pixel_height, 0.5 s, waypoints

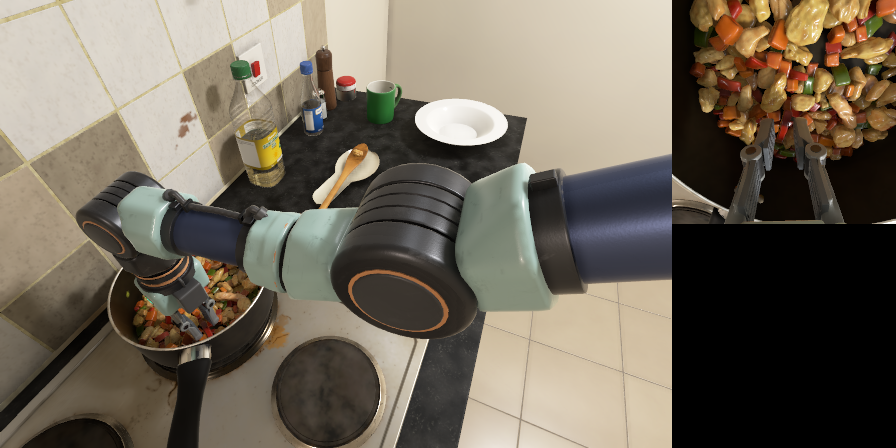R -239 489 273, 0 100 0, 61 0 79, 19. Base. Camera 537, -4 72 69, 100 6 0

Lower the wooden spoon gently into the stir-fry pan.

R207281106499529505511 B500500500
